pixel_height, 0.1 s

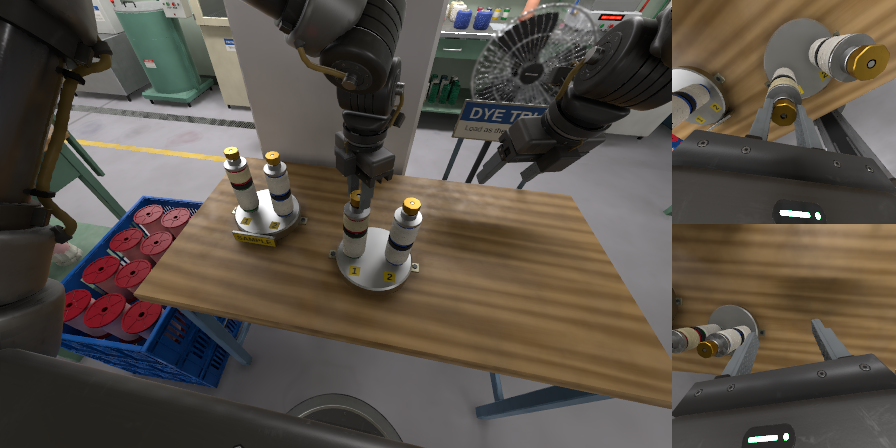R 307 287 368, -3 94 34, 100 0 7, 74. L 45 343 371, 0 100 0, 52 0 -86, 30. Base. Head 11 49. Camera 559, 0 75 66, 100 0 0

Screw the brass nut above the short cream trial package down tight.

R505174273 L357197216500557501470
